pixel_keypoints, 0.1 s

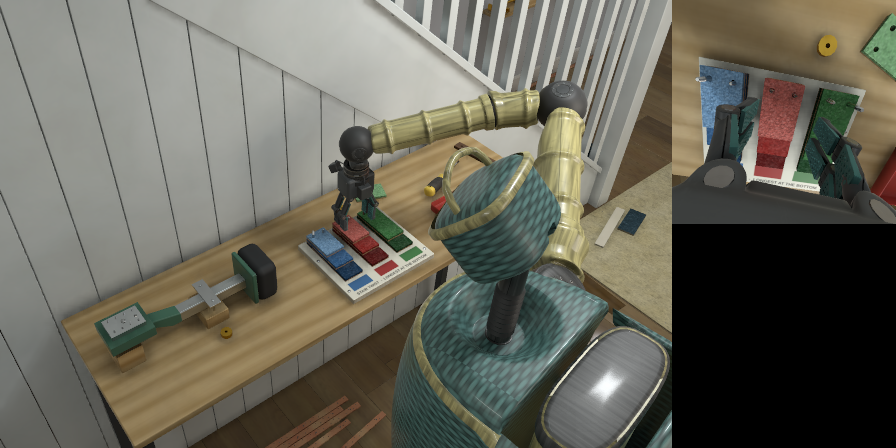R 49 -21 1798, 0 73 68, 86 -35 38, 72. Camera 1289, 1 -74 -68

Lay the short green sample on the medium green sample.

R521416509503474514536467503
